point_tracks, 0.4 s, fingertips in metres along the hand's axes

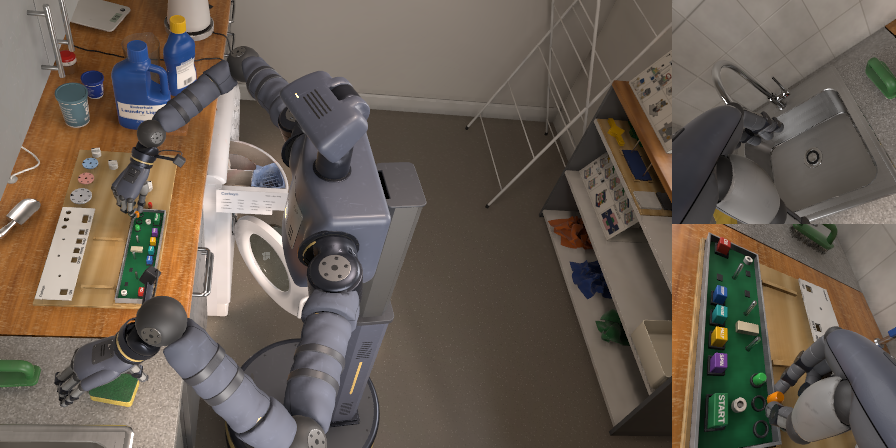R -540 -33 1743, -14 67 73, -45 61 -65, 1, tips 15 34 124, 16 58 125, 6 43 72, -10 41 64, -21 39 57. L -384 259 1074, -13 64 76, 98 -5 21, 96, tips 15 12 123, 21 -106 124, 4 -106 125, -13 -107 122, -28 -104 102. Base. Camera 1431, 13 -64 -76
0: (131.4, 178.9, 1.655)
1: (138.0, 208.5, 1.750)
2: (132.8, 213.2, 1.736)
3 thumb: (0.015, 0.034, 0.124)
4 index: (0.016, 0.058, 0.125)
5 middle: (0.006, 0.043, 0.072)
6 ring: (-0.010, 0.041, 0.064)
7 little: (-0.021, 0.039, 0.057)
10: (93.5, 342.7, 0.983)
11: (140.8, 375.3, 1.086)
12: (67.6, 382.1, 1.062)
13 thumb: (0.015, 0.012, 0.123)
14 index: (0.021, -0.106, 0.124)
15 middle: (0.004, -0.106, 0.125)
16 ring: (-0.013, -0.107, 0.122)
17 little: (-0.028, -0.104, 0.102)
base: (0.000, 0.000, 0.000)

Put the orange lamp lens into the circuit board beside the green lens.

0: (132.5, 183.8, 1.665)
1: (139.0, 213.3, 1.759)
2: (134.2, 217.7, 1.746)
3 thumb: (0.016, 0.036, 0.124)
4 index: (0.016, 0.057, 0.125)
6 ring: (-0.010, 0.040, 0.064)
10: (93.2, 342.5, 0.983)
11: (140.6, 375.2, 1.086)
12: (67.4, 382.0, 1.062)
